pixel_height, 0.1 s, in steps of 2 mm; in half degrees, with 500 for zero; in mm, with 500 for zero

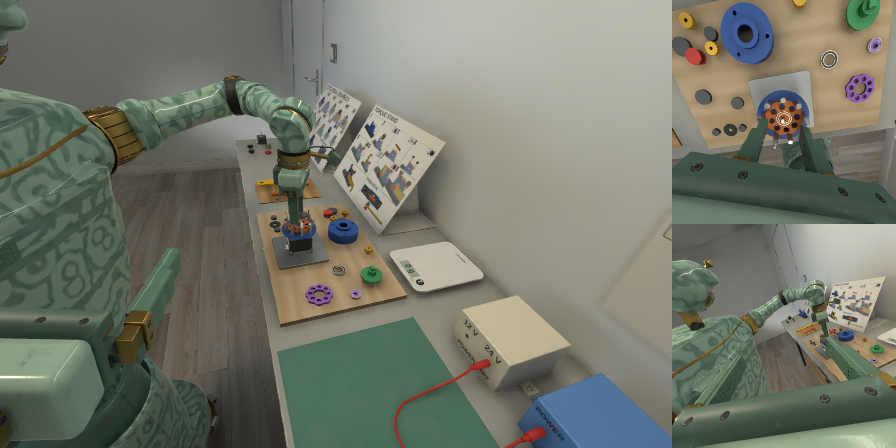R -189 167 186, -11 7 99, 99 13 10, 110. L -75 375 610, 1 100 0, -8 0 -100, 44. Camera 1322, 3 55 84, 100 -5 0

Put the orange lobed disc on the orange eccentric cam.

R087260578500500500500 L293200485500508500501
